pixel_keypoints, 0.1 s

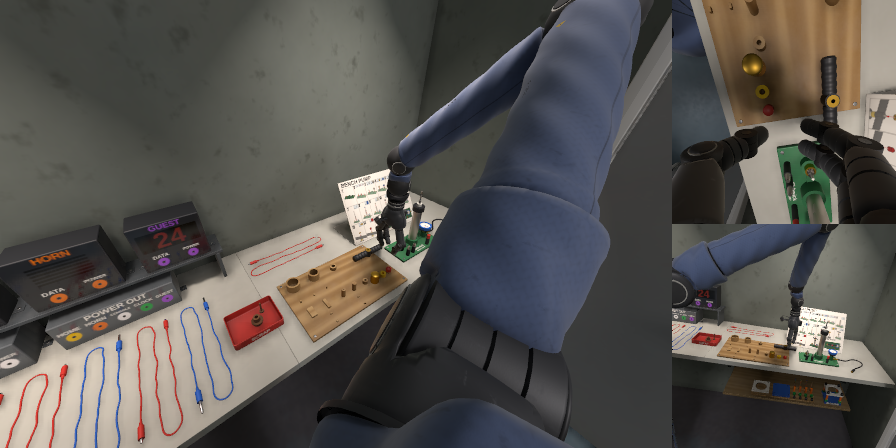R 213 85 948, 1 82 57, -40 -52 76, 40, tips 0 -32 176, 15 31 178, -15 31 178. Base. Head -57 33. Camera 700, 0 -83 -55

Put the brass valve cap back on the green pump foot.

R550505465551549472543538462t500500499i500500500m500500500 B500500500
